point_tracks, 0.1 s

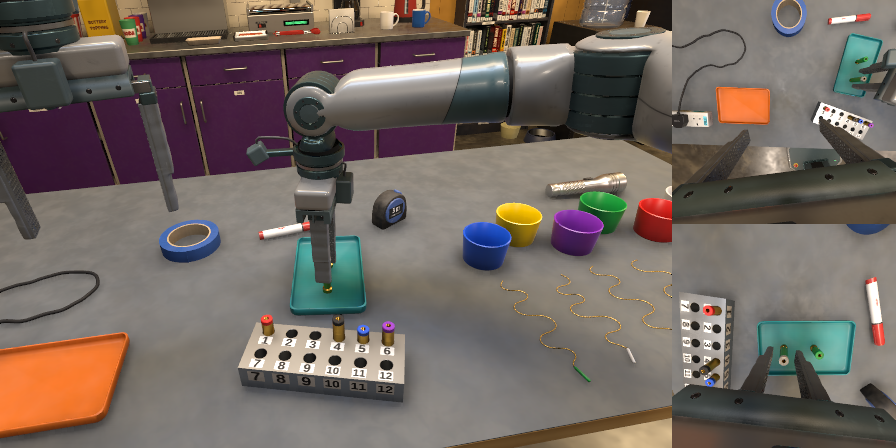R -16 66 692, 4 85 53, 15 -53 83, 40. L -249 -15 462, 4 85 53, 94 -21 27, 128. Camera 481, -4 -84 -53
0: (320.8, 198.1, 0.628)
1: (321.6, 276.0, 0.667)
2: (327.9, 253.0, 0.717)
10: (59.0, 96.4, 0.398)
11: (173.6, 195.8, 0.482)
12: (22.6, 223.9, 0.442)

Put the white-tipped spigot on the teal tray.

0: (321.0, 191.1, 0.622)
1: (321.8, 270.1, 0.661)
2: (328.0, 247.3, 0.711)
10: (59.1, 96.4, 0.398)
11: (173.6, 195.8, 0.482)
12: (22.6, 223.9, 0.442)
